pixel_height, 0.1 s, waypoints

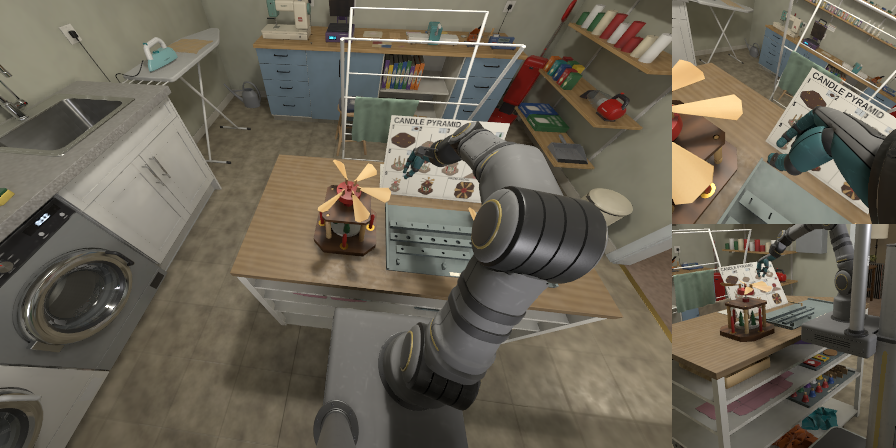R 214 463 520, -36 93 -3, 5 5 100, 5, tips 13 26 104, 13 52 105, 5 37 62. Base. Camera 709, 0 81 58, 100 0 0

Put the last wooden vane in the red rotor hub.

R437180212493559479501t500499500i500500500m500499499 B500500500
